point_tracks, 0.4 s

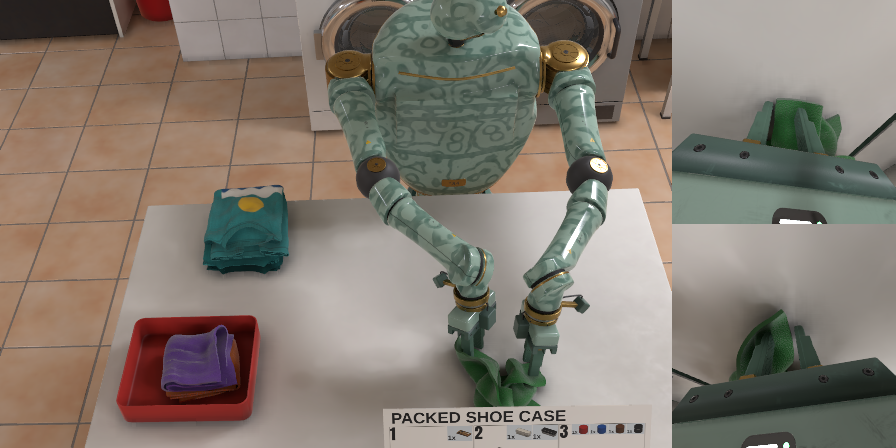R 279 252 1758, 12 82 56, 60 -50 62, 29. L 388 276 1720, -3 83 55, 6 55 -83, 31. Base. Camera 1455, -8 -71 -71
0: (470.8, 301.6, 1.691)
1: (466.4, 354.4, 1.743)
2: (478.5, 340.1, 1.773)
10: (539.8, 315.4, 1.653)
11: (533.3, 371.0, 1.699)
12: (527.1, 353.4, 1.741)
base: (0.000, 0.000, 0.000)

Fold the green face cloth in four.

0: (469.0, 304.6, 1.690)
1: (465.8, 356.0, 1.745)
2: (475.6, 344.3, 1.769)
10: (540.2, 317.8, 1.651)
11: (533.2, 371.8, 1.700)
12: (528.0, 357.1, 1.735)
